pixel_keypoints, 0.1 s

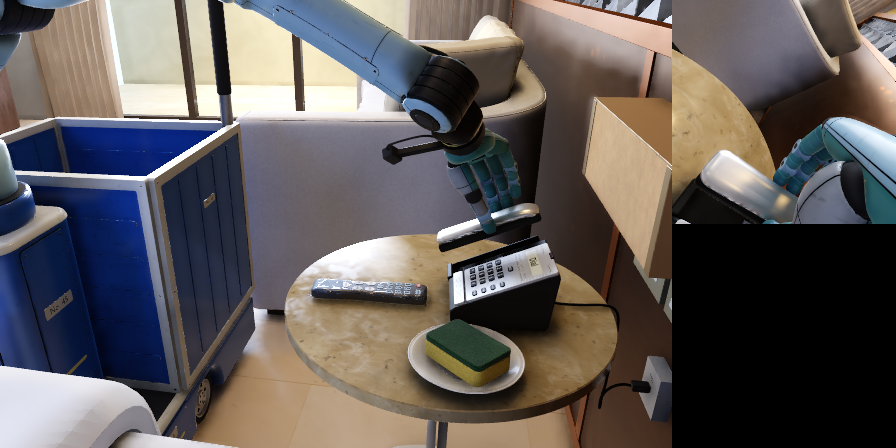R 242 -13 897, 43 86 29, 22 -41 88, 37, tips 18 27 148, 25 82 149, 5 83 149, -15 83 145, -33 79 130. Camera 1013, -2 -92 -40

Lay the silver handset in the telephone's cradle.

R631398489661506495658491482t501516496i499491498m500496499r500498499l500501500
